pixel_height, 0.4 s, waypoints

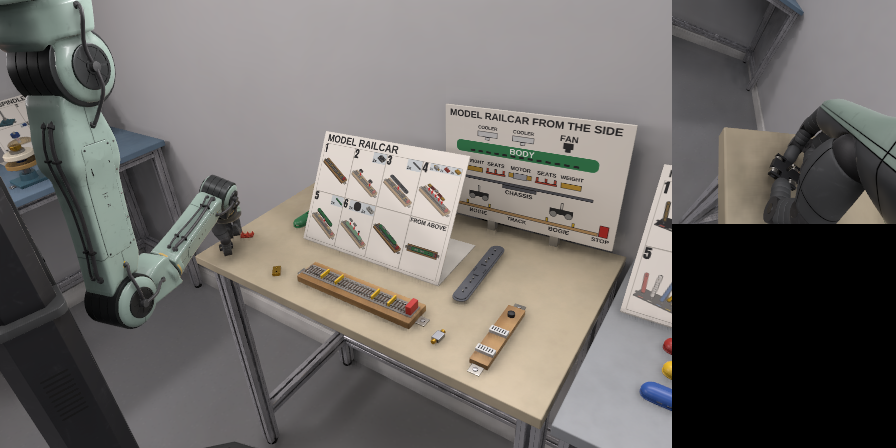R -385 717 1146, 0 100 1, -26 -1 97, 11, tips 23 34 128, 23 76 131, 8 53 82, -13 48 73. Base. Camera 723, -6 51 86, 99 12 0

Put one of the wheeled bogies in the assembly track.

R227246012500500500489t499503499i501495498m500501494r500502495
